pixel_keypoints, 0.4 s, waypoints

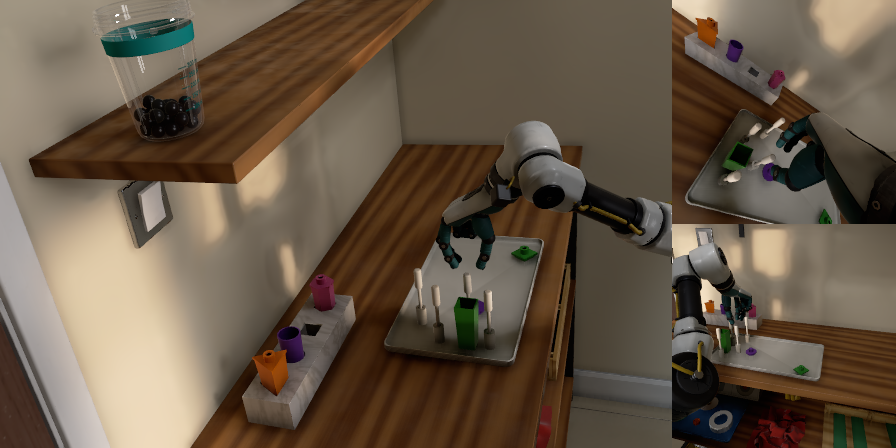R 219 60 1165, 14 88 46, -87 -11 47, 27, tips 15 26 125, 23 68 126, 7 68 126, -10 40 66, -21 39 60. Base. Camera 758, -14 -88 -46

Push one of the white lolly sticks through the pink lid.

R625480511638577514620572508t500506500i500491499m500493499l500499499 B500500500
